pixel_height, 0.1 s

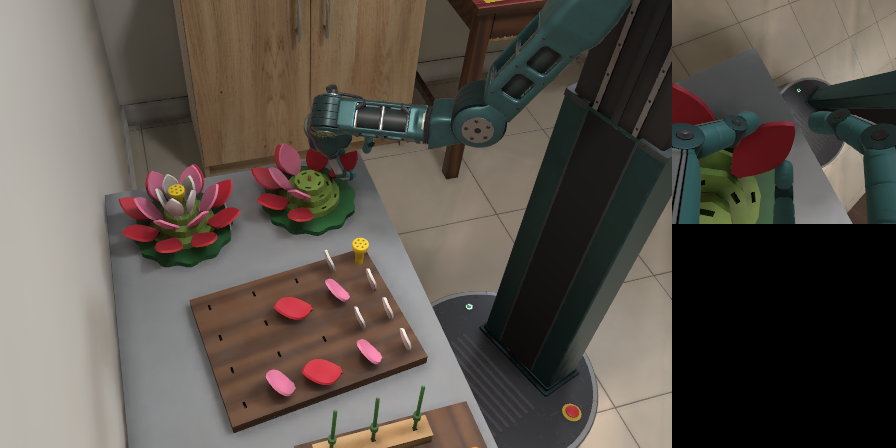R 67 976 1092, 45 84 30, 73 -15 -67, 52, tips 0 -34 153, 29 17 152, -31 18 153. Base. Camera 1057, 2 74 68, 100 -3 0

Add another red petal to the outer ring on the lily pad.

R351157080500500500498t500501500i500500500m502498499 B500500500
